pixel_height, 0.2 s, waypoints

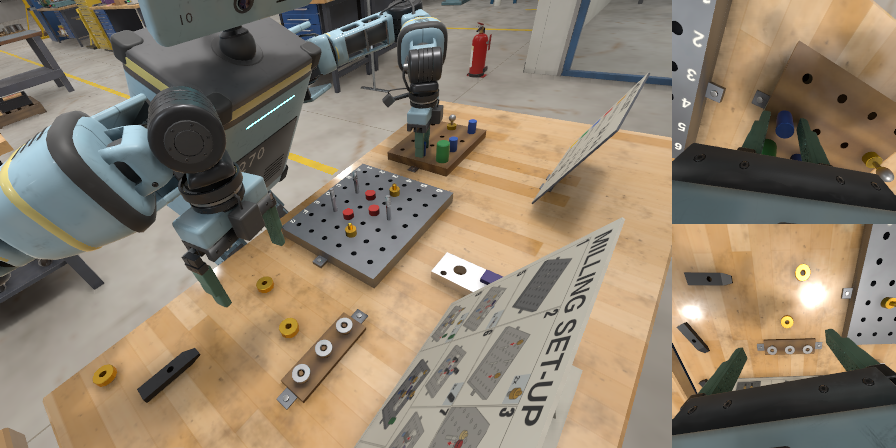R -172 337 319, 0 100 0, 50 0 87, 110. L 161 463 798, 0 100 1, 45 -1 89, 39. Base. Camera 508, -10 65 75, 99 15 0

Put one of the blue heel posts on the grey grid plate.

R250264172 L421147045500500500471 B500500500
